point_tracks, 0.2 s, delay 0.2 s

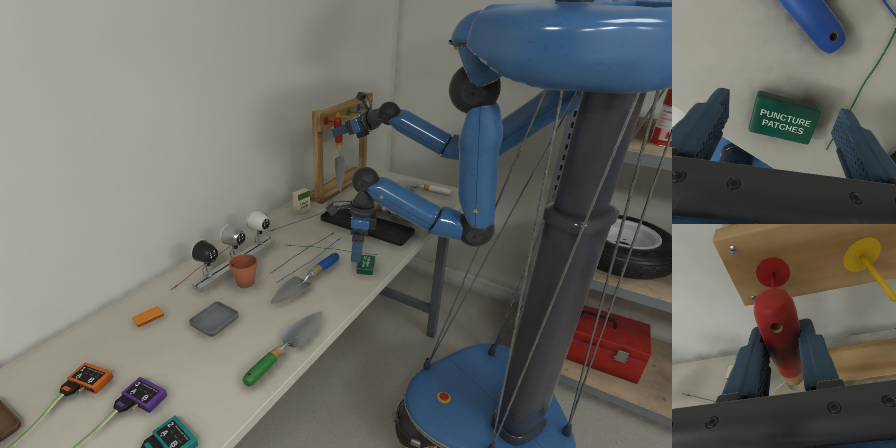R 10 -339 1596, -75 12 66, 57 -40 72, 29. L 61 72 1315, -9 85 51, 7 -51 86, 94. Base. Camera 779, -1 -87 -49
0: (363.7, 121.0, 1.518)
1: (334.0, 131.7, 1.579)
2: (341.5, 128.4, 1.614)
10: (360.1, 212.4, 1.253)
11: (355.9, 236.8, 1.364)
12: (354.8, 257.9, 1.266)
base: (0.000, 0.000, 0.000)

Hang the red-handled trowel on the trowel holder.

0: (358.3, 120.5, 1.530)
1: (331.3, 130.1, 1.601)
2: (334.4, 128.8, 1.616)
10: (360.2, 212.3, 1.253)
11: (356.0, 236.8, 1.363)
12: (354.9, 257.9, 1.265)
